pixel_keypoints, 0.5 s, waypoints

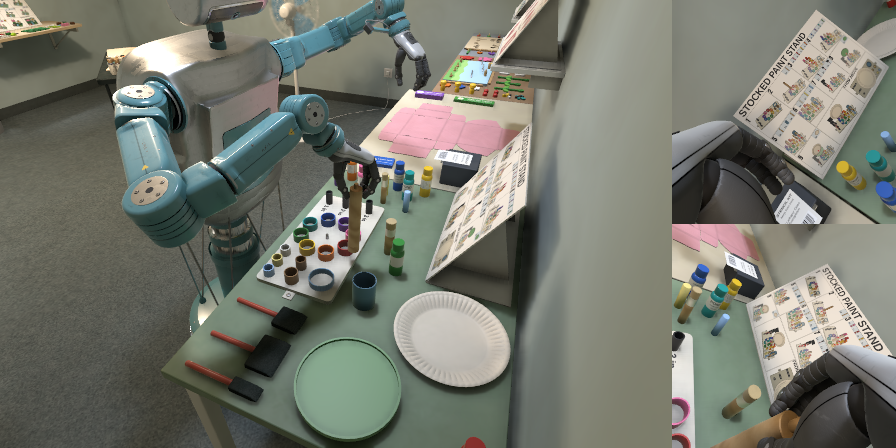R 40 -70 818, 2 80 60, 94 -22 26, 20, tips 15 30 124, 21 64 125, 4 66 126. L 214 -415 1111, 1 79 61, -72 -42 56, 43, tips 15 -18 124, 21 -76 126, 4 -77 125. Base. Camera 1419, -1 -79 -61

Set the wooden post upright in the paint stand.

R491318537488400532497394535t501511497i500494499m501495498 L576224500t500500500i500500500m500500500
